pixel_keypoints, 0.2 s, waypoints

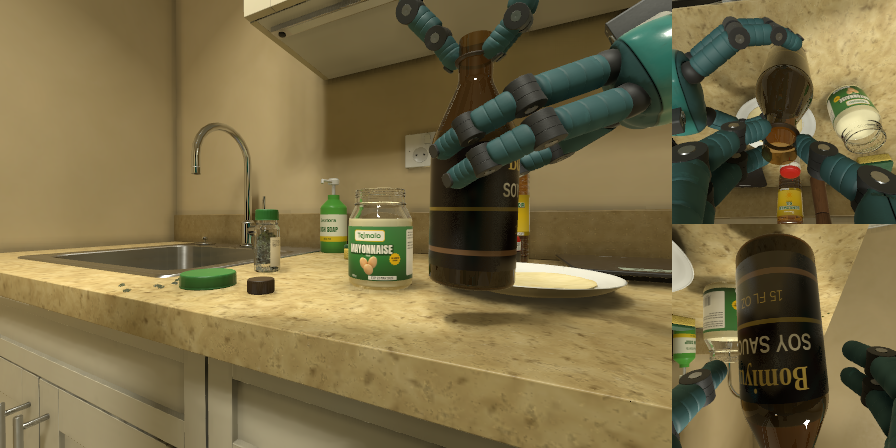R 118 -46 255, -71 40 58, -63 1 -78, 90, tips 0 -54 145, 12 53 147, -12 53 147. L 110 -144 256, 21 93 30, -81 -1 59, 15, tips 0 15 145, 12 -17 146, -12 -17 146. Camera 86, 0 -100 -1

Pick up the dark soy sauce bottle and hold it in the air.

R843261499659424491624399510t500505500i500496500m500496500 L618071500620237484647224517t500474486i500522490m500522490
